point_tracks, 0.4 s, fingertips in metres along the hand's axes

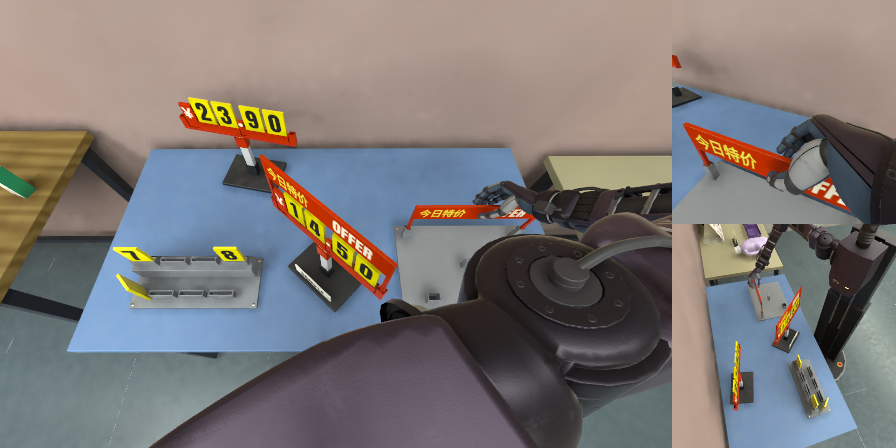R 334 -37 653, -57 40 72, 0 -88 48, 24, tips 13 21 104, 17 58 105, 4 58 105, -10 58 102, -23 60 92. Base. Camera 697, 0 -48 -87
0: (536.5, 180.7, 0.567)
1: (482.5, 215.2, 0.642)
2: (477.7, 198.9, 0.663)
3 thumb: (0.013, 0.021, 0.104)
4 index: (0.017, 0.058, 0.105)
5 middle: (0.004, 0.058, 0.105)
6 ring: (-0.010, 0.058, 0.102)
7 little: (-0.023, 0.060, 0.092)
base: (0.000, 0.000, 0.000)

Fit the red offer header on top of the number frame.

0: (535.6, 181.6, 0.569)
1: (481.2, 213.4, 0.648)
2: (477.9, 202.1, 0.663)
3 thumb: (0.014, 0.033, 0.104)
4 index: (0.018, 0.050, 0.105)
5 middle: (0.003, 0.049, 0.106)
6 ring: (-0.011, 0.058, 0.102)
